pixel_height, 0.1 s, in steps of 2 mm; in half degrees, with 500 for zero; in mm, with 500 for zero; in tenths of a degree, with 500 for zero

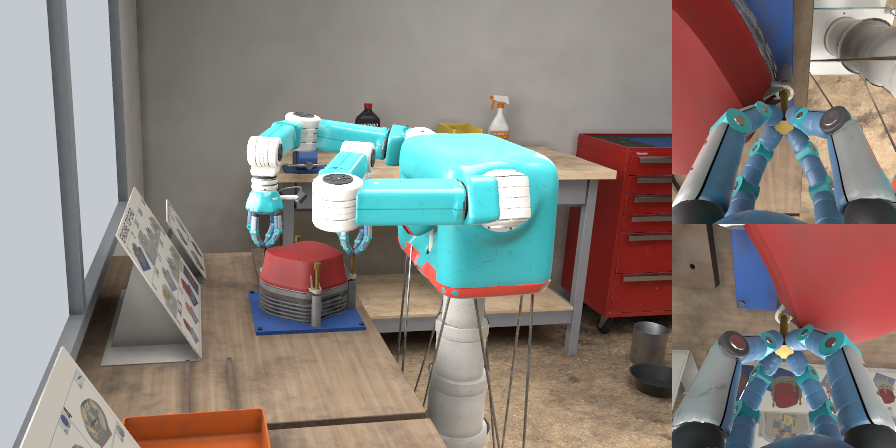R -153 490 1616, 0 100 -1, -49 -1 -87, 8, tips 0 -10 123, 11 0 123, 0 11 123, -11 0 123. L 54 490 1589, -1 100 1, 58 0 81, 9, tips 0 11 123, 11 0 124, 0 -11 123, -11 0 123. Base. Camera 1469, 1 26 96, 100 -3 0

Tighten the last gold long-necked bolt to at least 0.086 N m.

R264241490500554499492t500512493i484500491m500483489r519500489 L352247489499554500491t500488493i481500488m500518490r517500490 B500500500
